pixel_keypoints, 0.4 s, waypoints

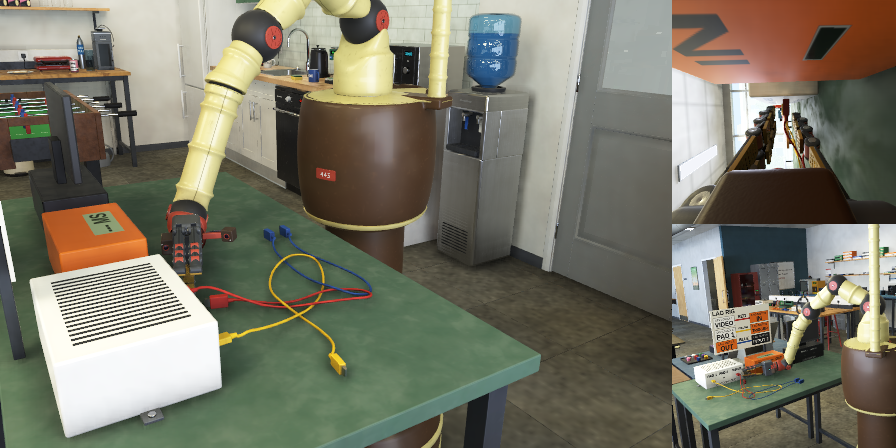R -246 89 956, 24 37 -90, -4 93 38, 27. Base. Camera 457, 1 -94 -33

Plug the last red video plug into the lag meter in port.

R350502494365543509371574521 B500500500
